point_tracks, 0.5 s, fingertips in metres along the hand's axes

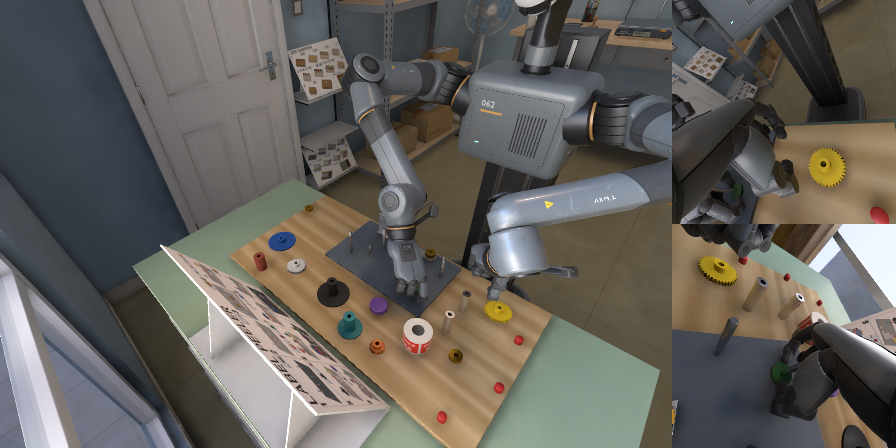R 175 157 796, 2 74 67, 15 66 -73, 14, tips 17 25 108, 26 66 109, 6 45 64, -14 43 56. L 329 129 725, 7 77 64, -12 64 -76, 18, tips 17 -22 107, 26 -68 109, 6 -44 74, -13 -41 66. Base. Camera 662, -6 -77 -64
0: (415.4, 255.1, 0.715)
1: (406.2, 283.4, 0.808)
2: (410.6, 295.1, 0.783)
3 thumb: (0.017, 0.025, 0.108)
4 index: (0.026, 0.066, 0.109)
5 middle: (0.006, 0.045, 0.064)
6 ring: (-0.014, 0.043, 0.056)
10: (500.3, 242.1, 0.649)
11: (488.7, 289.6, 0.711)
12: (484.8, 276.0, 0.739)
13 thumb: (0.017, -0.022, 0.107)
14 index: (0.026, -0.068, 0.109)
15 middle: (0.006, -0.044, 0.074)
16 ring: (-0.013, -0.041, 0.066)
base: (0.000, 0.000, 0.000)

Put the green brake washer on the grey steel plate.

0: (415.3, 255.1, 0.715)
1: (407.1, 285.8, 0.803)
2: (409.6, 292.6, 0.788)
3 thumb: (0.018, 0.027, 0.106)
4 index: (0.025, 0.061, 0.107)
6 ring: (-0.013, 0.043, 0.056)
10: (507.0, 253.3, 0.647)
11: (495.6, 299.6, 0.710)
12: (489.8, 286.0, 0.738)
13 thumb: (0.017, -0.024, 0.108)
14 index: (0.026, -0.070, 0.109)
15 middle: (0.006, -0.044, 0.075)
